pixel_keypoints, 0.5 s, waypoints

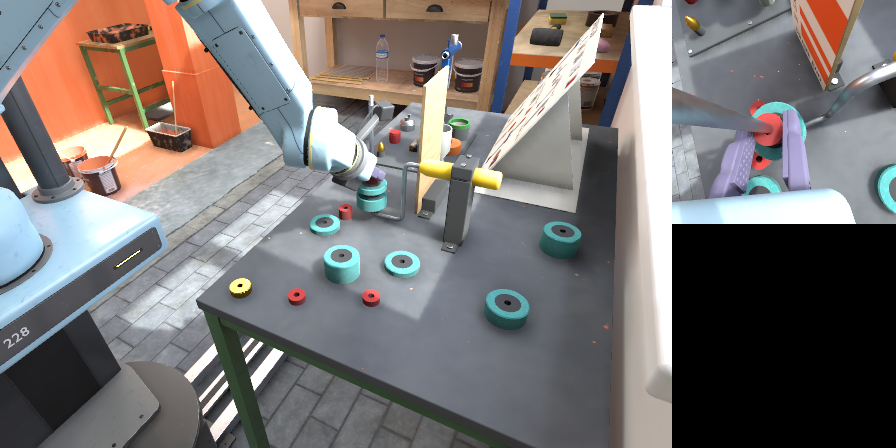R 71 -87 732, 54 16 82, 75 35 -56, 25. Camera 452, -5 -81 -58

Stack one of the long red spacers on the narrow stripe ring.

R503397503534425494543430513
